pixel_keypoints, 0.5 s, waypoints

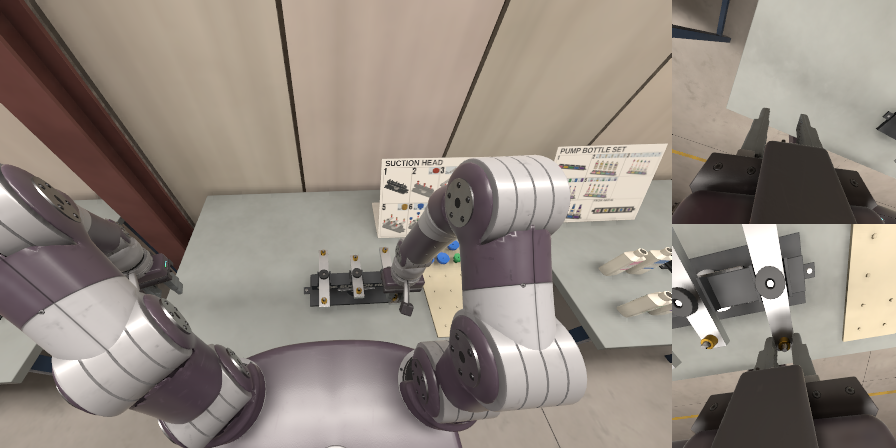R 167 202 691, 0 63 77, 100 -4 3, 24. L -430 171 625, 0 63 78, 94 -27 21, 40. Base. Camera 784, 0 -63 -78

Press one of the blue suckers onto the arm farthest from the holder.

R574557469556591472571588475 L303563499 B500500500
